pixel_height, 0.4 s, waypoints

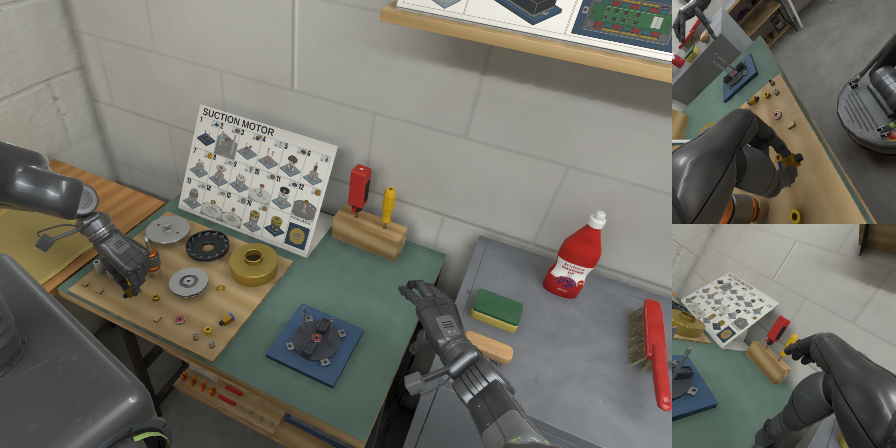R 192 715 579, -23 76 61, -16 -64 75, 96, tips 15 -12 123, 21 106 124, 4 106 125, -13 107 122, -28 104 102. L -404 813 706, 0 100 0, -90 0 43, 2, tips 15 -34 124, 16 -58 125, 6 -45 63, -10 -41 57, -22 -41 52. Base. Camera 868, 4 64 77, 100 -7 0

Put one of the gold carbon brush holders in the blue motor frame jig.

R409318152500500500500t500500500r500500500 L173287081500500500498t502489497i501510497m500499500r500498499l500500500 B500500500
